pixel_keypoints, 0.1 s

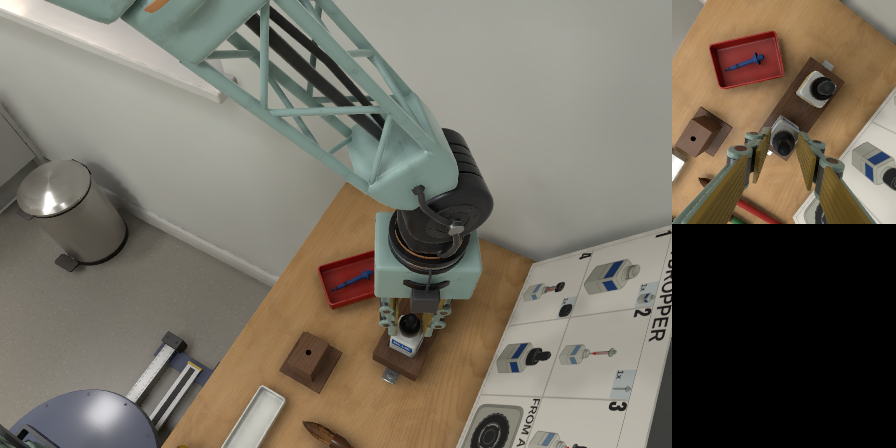R 116 150 765, 5 55 83, 100 1 -7, 41. Camera 1689, -4 -55 -83

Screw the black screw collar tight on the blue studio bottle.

R580591500555652492591634508
